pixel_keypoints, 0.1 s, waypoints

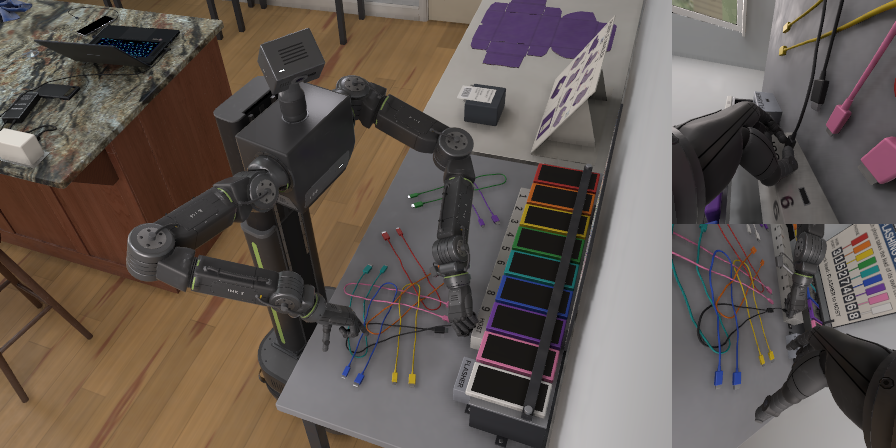R 23 261 1473, 22 87 43, 94 -32 15, 61, tips 13 -11 103, 13 89 104, 5 37 62, -9 34 56, -18 33 50. L 330 258 1587, 59 73 36, 43 -65 62, 3, tips 16 -28 91, 15 -48 92, 5 -38 52, -9 -36 47, -19 -36 42. Base. Camera 1370, -11 -69 -71

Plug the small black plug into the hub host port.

R498607499491682499528663500t500500500i501500500m500500500r500500501l501500500 L610608499636654498634662501t499475480i506525478m500500500r500501500l500500500 B501499499
